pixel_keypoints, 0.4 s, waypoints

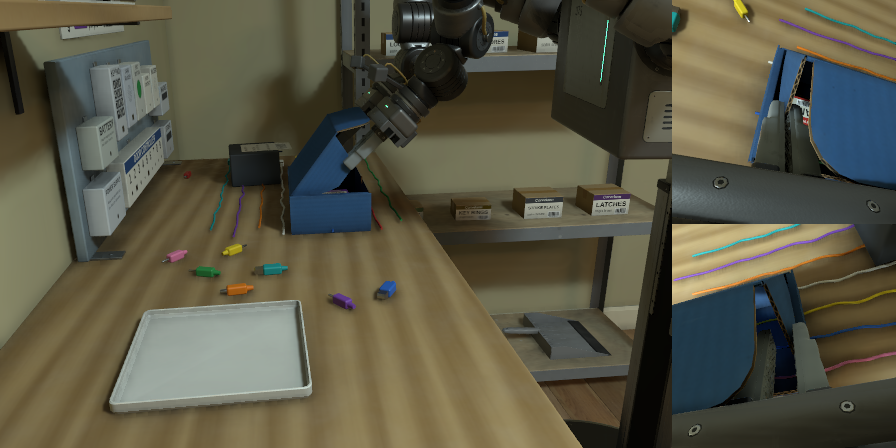R 7 -170 1226, -71 69 13, -9 -27 96, 17. L 26 -110 1049, -71 68 18, -13 -38 92, 2. Base. Camera 371, -2 -94 -33

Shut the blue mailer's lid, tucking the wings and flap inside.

R549273518513342507513344518 L565330500513400502515407498 B500500500
